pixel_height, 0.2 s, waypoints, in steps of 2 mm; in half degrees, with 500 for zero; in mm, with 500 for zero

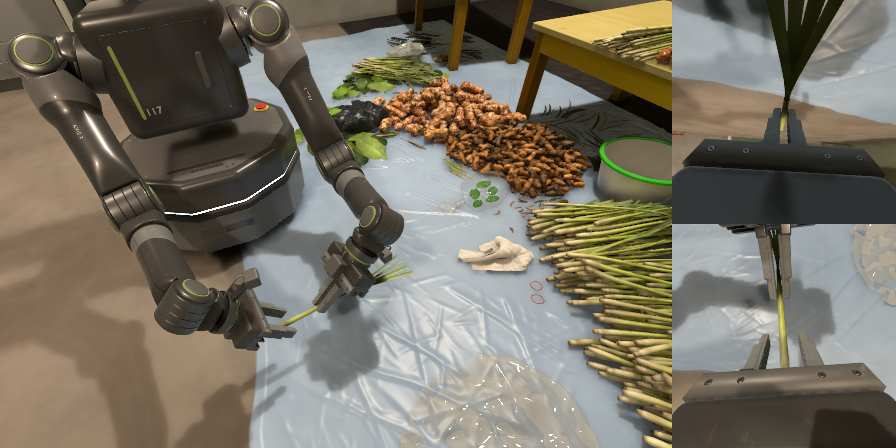R -156 587 351, 55 78 30, 48 0 -88, 41. L -84 590 391, -62 71 -33, 47 0 -88, 9. Camera 708, -6 68 73, 100 9 0

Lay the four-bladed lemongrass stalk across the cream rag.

R283321061 L321303059500500500498
